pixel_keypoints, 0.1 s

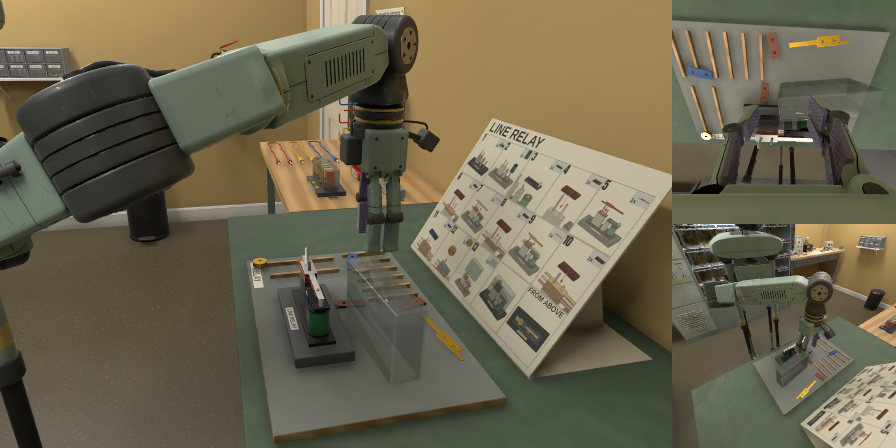R 51 9 685, -2 93 36, 27 36 -89, 62. Base. Camera 1266, 1 -93 -37

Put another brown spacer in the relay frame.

R551380513544488514546520511 B500500500
